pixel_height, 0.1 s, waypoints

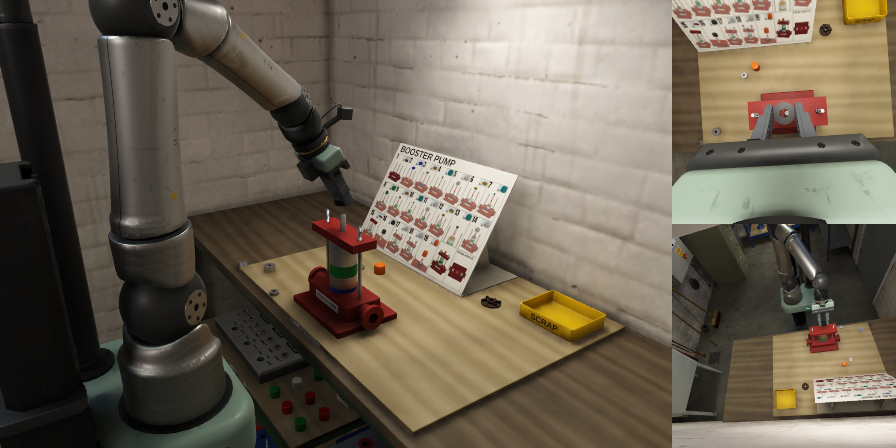R 9 326 1022, 42 87 27, 54 0 -84, 29. Base. Camera 597, 0 35 94, 100 1 0

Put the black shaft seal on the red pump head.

R341201260500500500490 B500500500
